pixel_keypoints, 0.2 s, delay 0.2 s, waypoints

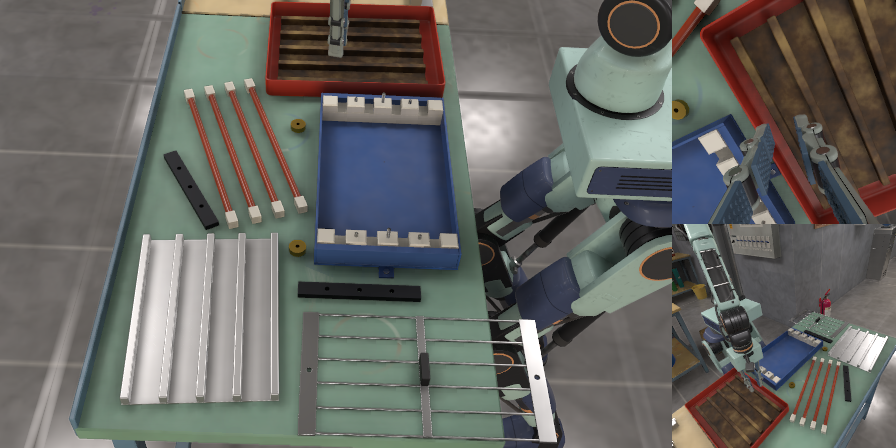R 4 -330 1417, -4 66 75, 20 -73 66, 25. Base. Camera 941, 4 -66 -75

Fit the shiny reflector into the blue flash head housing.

R484183450477284453488263453 B500500500
